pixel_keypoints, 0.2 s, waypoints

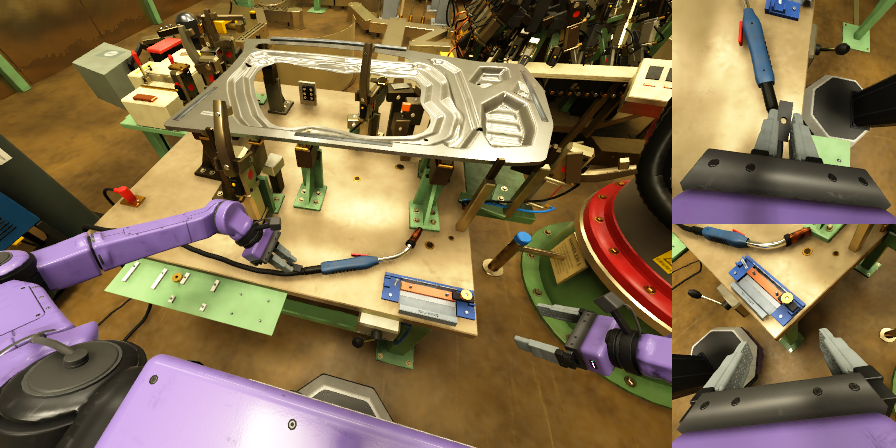R 424 219 550, -42 7 90, 75 -52 39, 94. L -129 108 702, 60 60 54, -24 77 -59, 20. Base. Head 14 53. Camera 706, 0 -60 -80

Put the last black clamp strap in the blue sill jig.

R774681500 L439522497470563506472554489 B500500500
